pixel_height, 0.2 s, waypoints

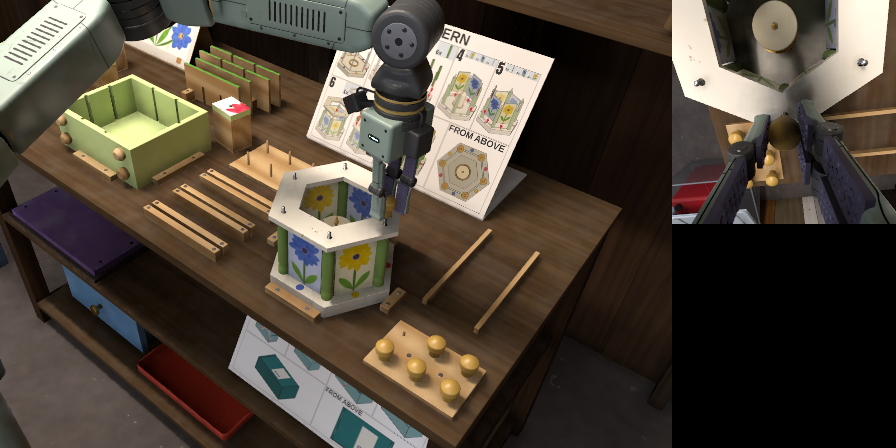R 93 519 671, 0 100 0, 71 0 70, 23. Camera 701, 3 64 77, 100 -4 0

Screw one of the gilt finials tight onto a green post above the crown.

R385209170500500500477
